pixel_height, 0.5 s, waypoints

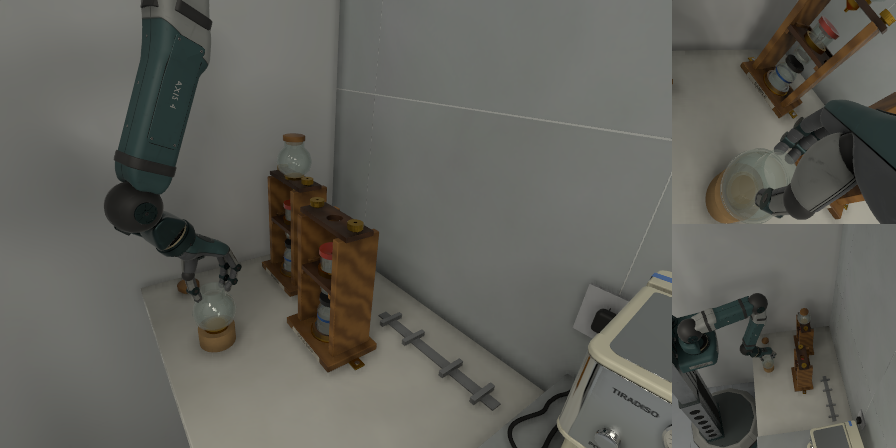R -224 415 594, 0 100 0, 64 0 77, 41, tips 15 18 124, 21 73 126, 4 74 125. Base. Camera 540, 2 41 91, 100 -4 0

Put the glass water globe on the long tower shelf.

R210268170500501500485t501515498i500490498m500495499 B500500500
